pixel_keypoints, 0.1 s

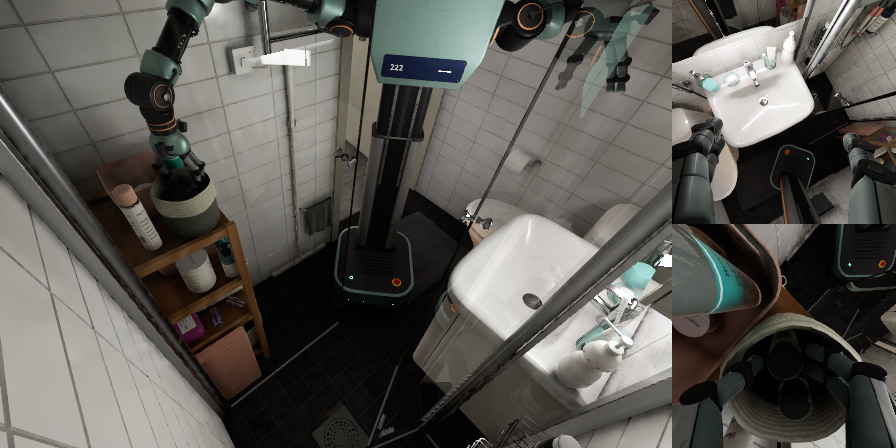R -403 -117 839, -5 69 72, 100 8 -1, 45, tips 0 -31 146, 12 31 146, -12 31 146. L 556 -305 694, -2 93 37, -98 6 -21, 126, tips 0 75 145, 12 -74 147, -12 -74 147. Camera 1637, 5 -69 -73

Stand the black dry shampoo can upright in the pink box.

R334374502335432502362434502t500499500i500501500m500501500 L770196501724289501777293501
